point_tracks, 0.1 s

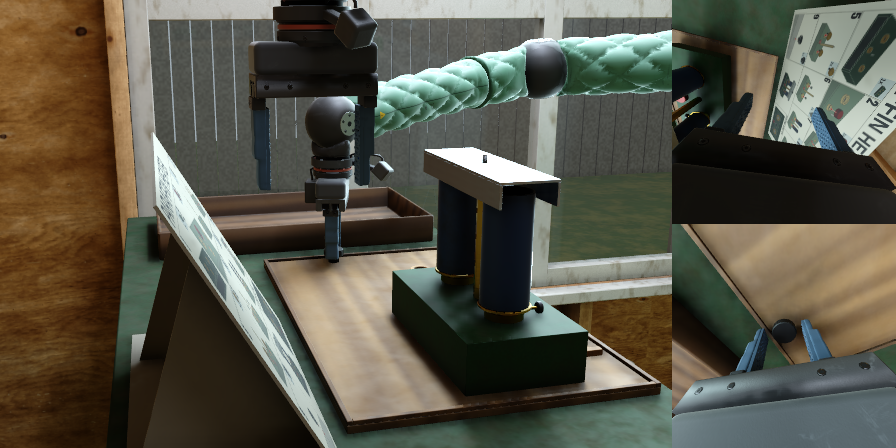R -5 38 1294, 0 97 24, -7 24 -97, 48. L -21 -47 731, 0 97 24, -97 6 -23, 83. Camera 388, -1 -97 -24
0: (331.8, 174.9, 1.265)
1: (333.7, 240.6, 1.327)
2: (330.7, 251.8, 1.261)
10: (311.4, 41.5, 0.702)
11: (258.0, 175.2, 0.719)
12: (365.4, 170.4, 0.742)

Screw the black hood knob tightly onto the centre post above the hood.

0: (332.5, 176.4, 1.265)
1: (334.2, 242.0, 1.328)
2: (331.3, 253.2, 1.262)
10: (311.7, 41.2, 0.701)
11: (258.3, 175.0, 0.719)
12: (365.7, 170.2, 0.742)
